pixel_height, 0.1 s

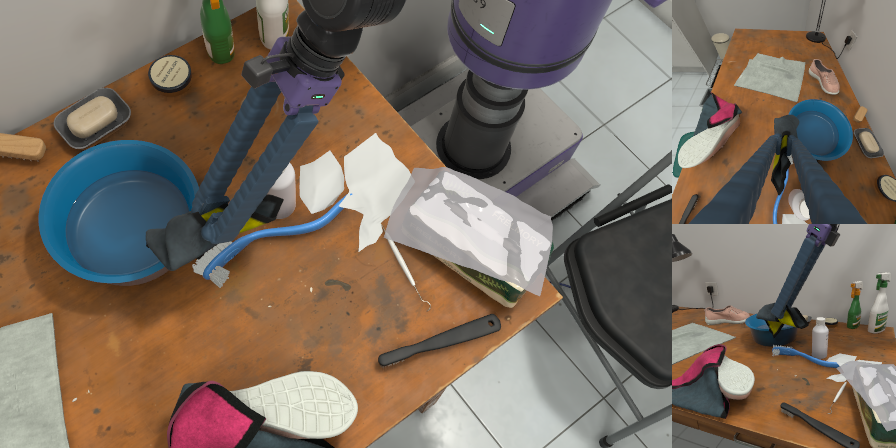R -139 962 470, -43 87 -23, -46 0 89, 10. Camera 1153, 3 90 43, 100 -3 0

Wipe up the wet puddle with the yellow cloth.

R182202193501507501495
